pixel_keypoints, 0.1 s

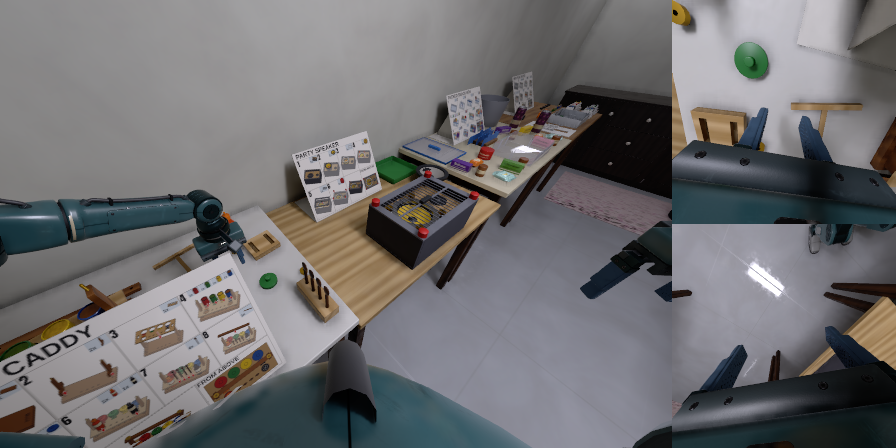R 474 108 360, 0 74 67, -100 -3 3, 110. L -297 114 641, 0 74 67, -79 41 -46, 44. Base. Camera 606, 0 -74 -67

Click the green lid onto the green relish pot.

R867522501833601501750596500 L406520512408571510428554510 B500500500
